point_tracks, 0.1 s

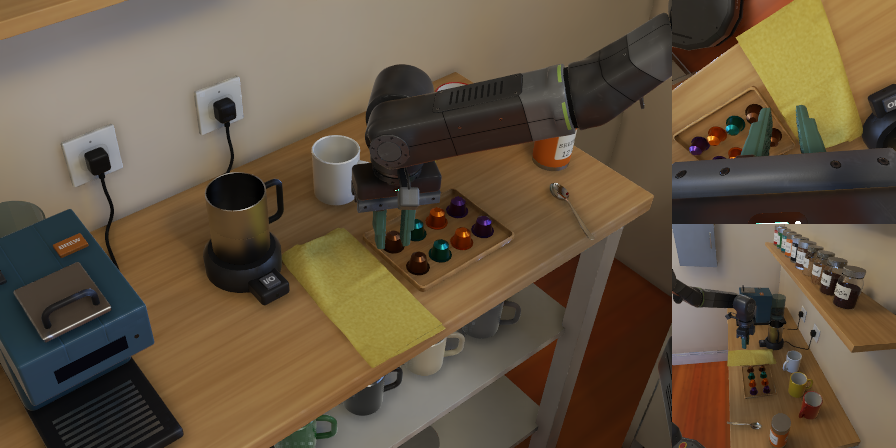R 79 18 1157, 0 74 67, -98 13 -14, 25. Camera 1774, -1 -74 -67
0: (395.7, 168.8, 1.076)
1: (407.2, 233.9, 1.160)
2: (375.9, 238.0, 1.154)

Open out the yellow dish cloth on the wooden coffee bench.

0: (421.2, 182.6, 1.054)
1: (429.2, 244.9, 1.142)
2: (401.1, 255.4, 1.127)
